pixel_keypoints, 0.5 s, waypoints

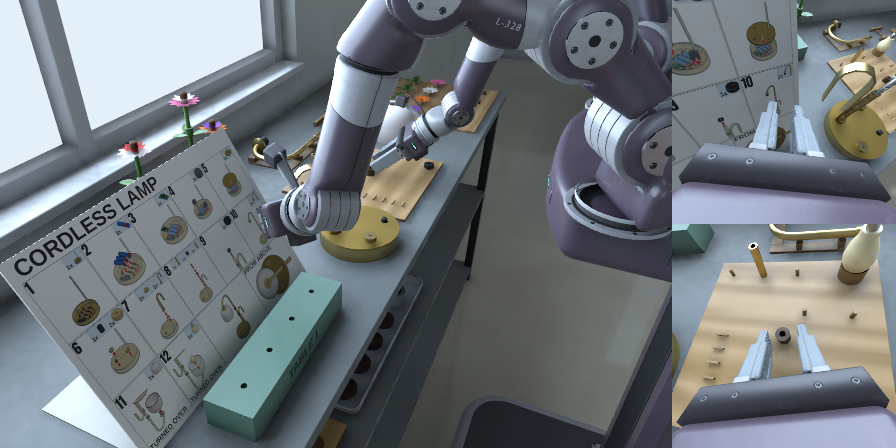R 101 -149 1284, -75 47 46, 17 -54 83, 35. L -100 -9 868, -41 7 91, 87 -28 41, 20. Base. Camera 1421, 0 -84 -55

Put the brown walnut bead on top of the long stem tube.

R576374507535422507537406507 L464481500 B500500500
